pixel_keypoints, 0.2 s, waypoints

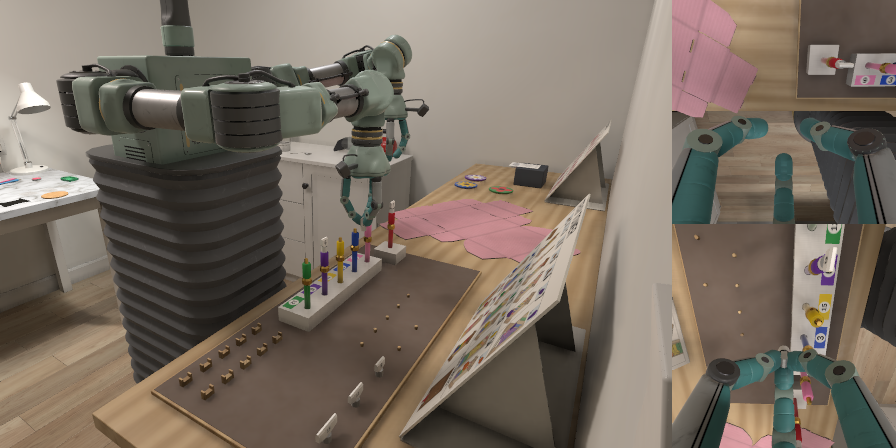R 58 -12 861, -1 95 32, -48 -29 83, 0, tips 0 -10 146, 7 5 146, -4 2 145. L 135 -182 1098, 0 94 35, -5 35 -94, 35, tips 0 26 147, 22 -13 146, -22 -13 146. Base. Camera 1274, 0 -94 -35

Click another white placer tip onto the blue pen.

R522394547523480545519477544t500513493i486487490m511494493 L553323500551397503550392497t500499499i500500500m500501500 B500499500
